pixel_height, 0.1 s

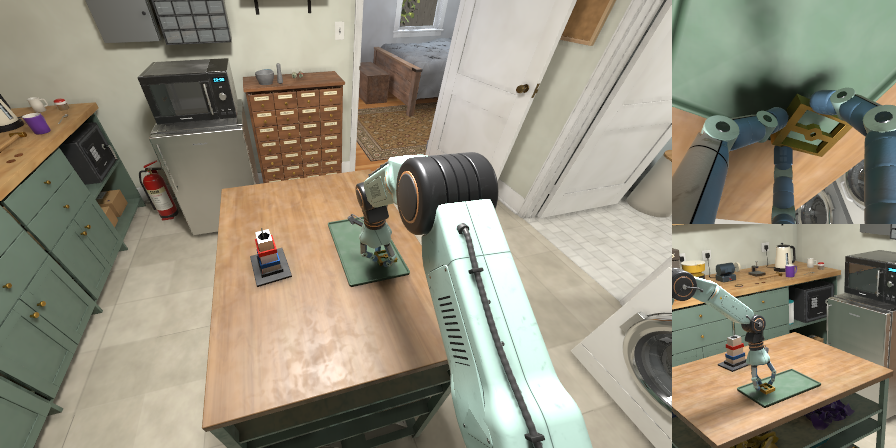R 128 667 603, 13 99 4, 95 -14 29, 32, tips 0 -5 145, 29 16 146, -30 16 146. Base. Head -15 41. Camera 718, 0 66 75, 100 0 0

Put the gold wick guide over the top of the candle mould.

R370254062500490500485t500508496i482493494m517491494 B500500500
